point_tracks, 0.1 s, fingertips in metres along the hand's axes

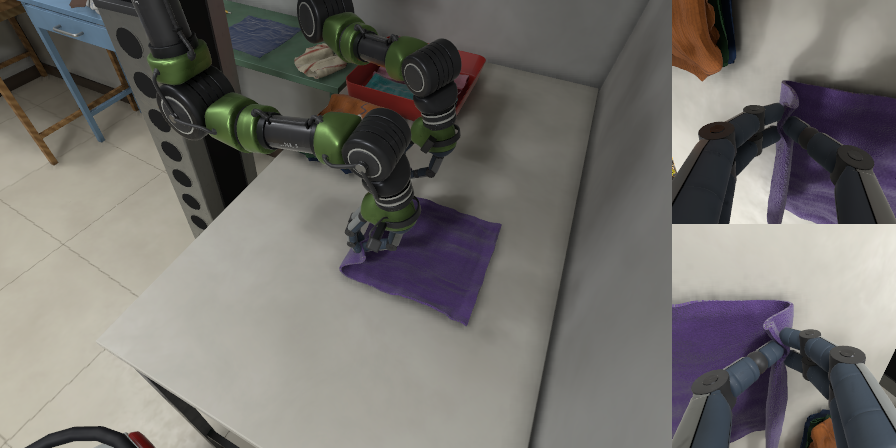R 49 34 721, -31 49 82, -90 -43 -8, 0, tips 0 -9 145, 12 5 147, -12 6 147. L 151 -112 847, -30 49 82, 83 55 -3, 0, tips 0 8 145, 12 -8 148, -12 -9 148. Base. Camera 659, 0 -65 -76
0: (390.1, 207.4, 0.623)
1: (367.2, 244.4, 0.722)
2: (357.3, 239.6, 0.720)
3 thumb: (0.000, -0.009, 0.145)
4 index: (0.012, 0.005, 0.147)
5 middle: (-0.012, 0.006, 0.147)
10: (434.4, 132.2, 0.749)
11: (410.0, 173.1, 0.846)
12: (402.1, 167.9, 0.847)
13 thumb: (0.000, 0.008, 0.145)
14 index: (0.012, -0.008, 0.148)
15 middle: (-0.012, -0.009, 0.148)
base: (0.000, 0.000, 0.000)

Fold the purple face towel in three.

0: (403.7, 217.4, 0.625)
1: (374.0, 250.0, 0.724)
2: (364.6, 244.9, 0.721)
3 thumb: (0.000, 0.003, 0.140)
4 index: (0.012, -0.005, 0.142)
5 middle: (-0.012, -0.005, 0.142)
10: (445.6, 141.5, 0.751)
11: (415.6, 178.3, 0.849)
12: (408.2, 172.7, 0.848)
13 thumb: (0.000, -0.004, 0.140)
14 index: (0.012, 0.004, 0.142)
15 middle: (-0.012, 0.002, 0.143)
